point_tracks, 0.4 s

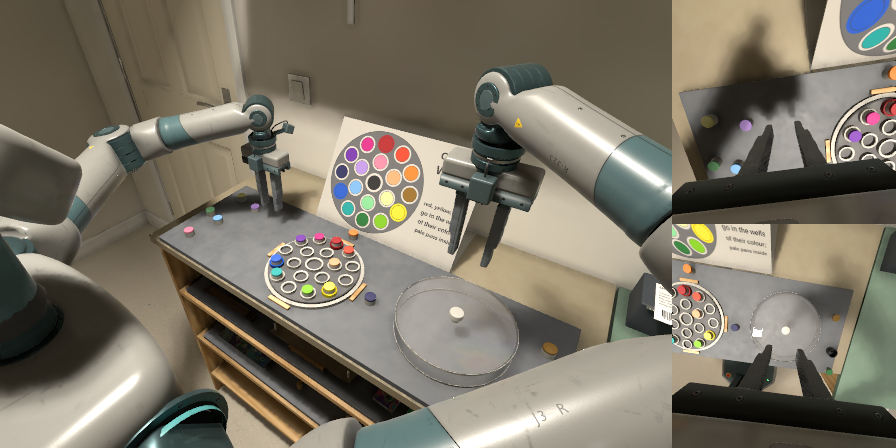R 223 46 621, 2 80 60, 81 34 -47, 44. L -180 -58 1044, 1 80 60, 81 34 -47, 40. Base. Camera 664, -1 -80 -61
0: (485.4, 189.0, 0.549)
1: (450.6, 243.3, 0.636)
2: (488.3, 257.8, 0.606)
10: (265.3, 163.9, 0.972)
11: (278.6, 205.6, 1.030)
12: (263.1, 198.9, 1.058)
base: (0.000, 0.000, 0.000)

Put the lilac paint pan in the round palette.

0: (485.2, 189.0, 0.549)
1: (450.4, 243.3, 0.637)
2: (488.1, 257.7, 0.606)
10: (246.7, 161.5, 1.024)
11: (260.3, 201.3, 1.082)
12: (245.8, 194.9, 1.110)
